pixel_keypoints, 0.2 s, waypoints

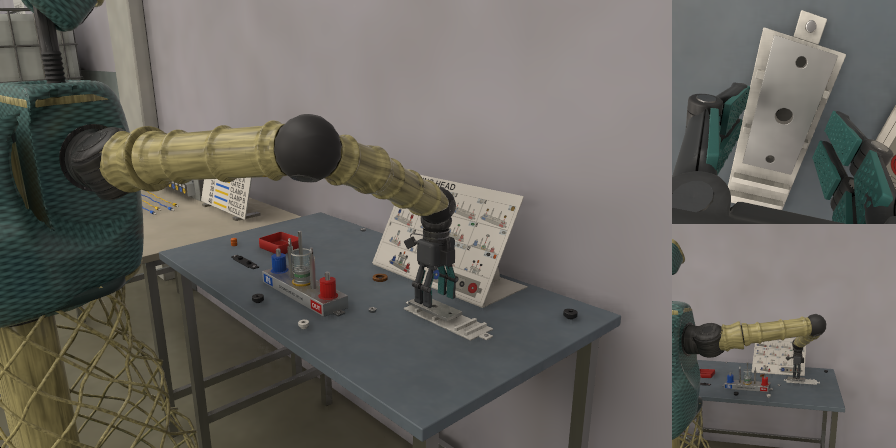R 246 175 1465, 3 95 30, 80 -20 57, 70. Base. Camera 668, -4 -95 -30

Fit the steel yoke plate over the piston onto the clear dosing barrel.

R598544503 B500500500
